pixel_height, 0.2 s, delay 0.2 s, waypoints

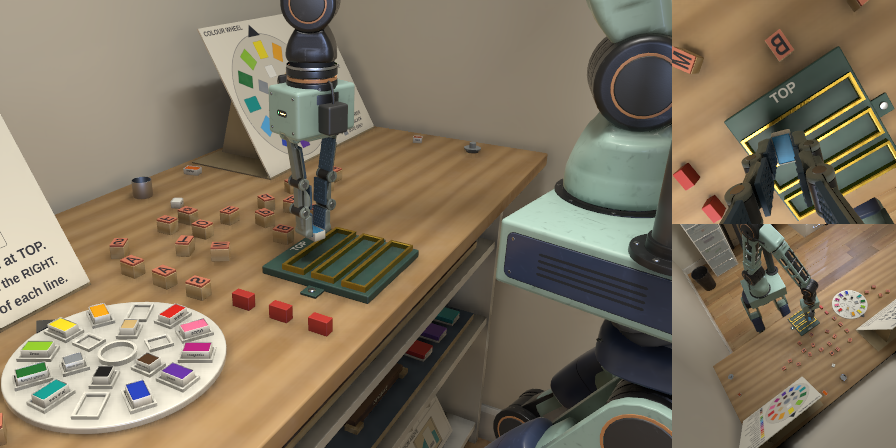R -30 360 840, 0 100 0, 75 0 66, 18. Base. Camera 435, 0 40 92, 100 0 0

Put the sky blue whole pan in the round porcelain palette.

R261246074499524501494 B500500500
